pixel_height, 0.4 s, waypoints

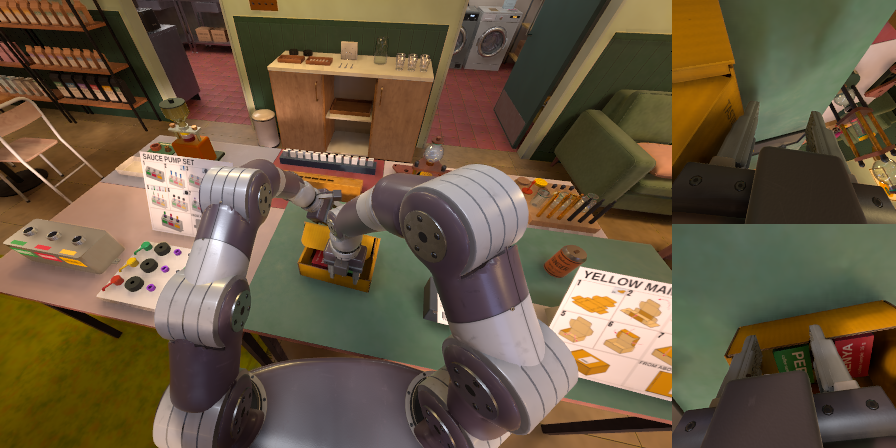R 23 593 339, 1 100 2, -96 0 29, 52. L 15 598 548, 61 77 19, 27 -42 86, 51. Base. Head 0 49. Camera 682, 0 75 66, 100 0 0

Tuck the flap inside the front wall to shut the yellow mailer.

R346273088499500500501 L340220078499500499503 B500500500
